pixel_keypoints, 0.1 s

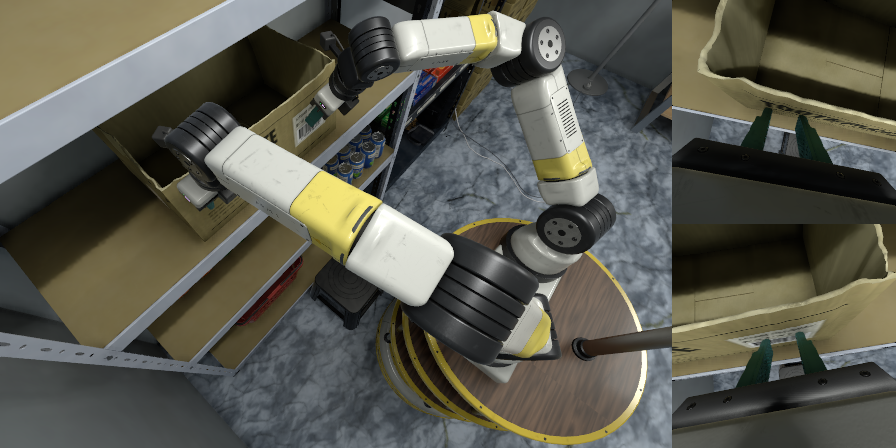R -45 -264 748, -42 8 91, 61 -72 34, 36. L -243 -58 634, -32 17 93, 64 -68 34, 36. Camera 1724, 3 -46 -89

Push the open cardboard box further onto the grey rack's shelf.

R505303493474350492492326497 L383434492397444496372476490
